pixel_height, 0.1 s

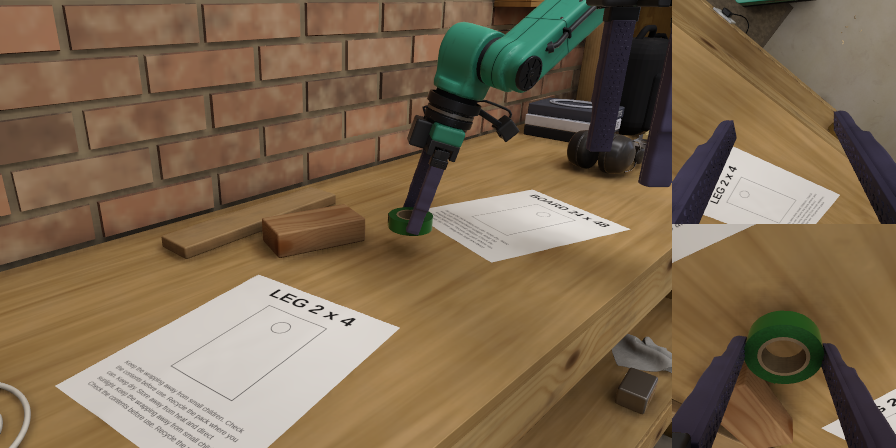R 107 284 718, -28 96 1, -3 0 -100, 60. L 212 103 390, 0 100 0, -3 0 -100, 80. Camera 341, 0 38 92, 100 0 0

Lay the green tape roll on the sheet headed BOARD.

R411208067500500500490 L625149237500500500500
